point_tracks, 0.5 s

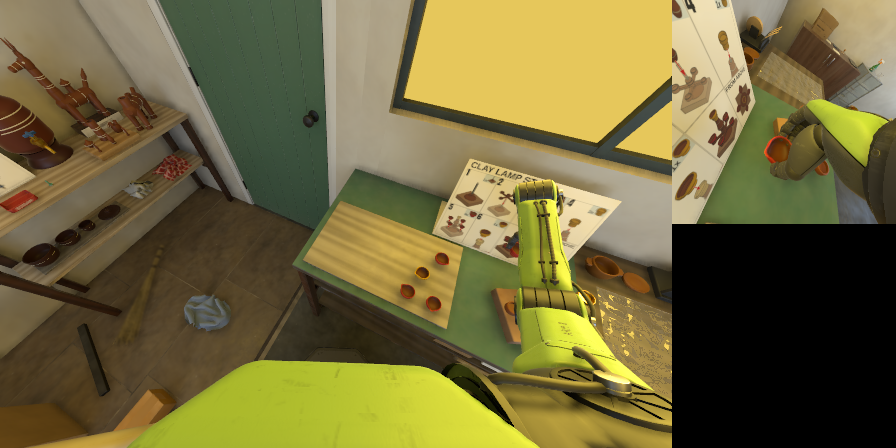R 557 81 678, -6 54 84, 80 53 -28, 34, tips 15 21 125, 24 71 125, 6 69 125, -10 44 55. Base. Camera 1585, 0 -56 -83
0: (553.8, 229.5, 0.577)
1: (509.7, 244.8, 0.686)
2: (528.2, 254.9, 0.671)
3: (0.015, 0.021, 0.125)
4: (0.024, 0.071, 0.125)
5: (0.006, 0.069, 0.125)
6: (-0.010, 0.044, 0.055)
base: (0.000, 0.000, 0.000)

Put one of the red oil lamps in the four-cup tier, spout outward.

0: (554.1, 229.5, 0.577)
1: (512.4, 246.2, 0.684)
2: (526.1, 253.6, 0.672)
3: (0.017, 0.033, 0.123)
4: (0.023, 0.063, 0.124)
5: (0.006, 0.064, 0.123)
base: (0.000, 0.000, -0.050)
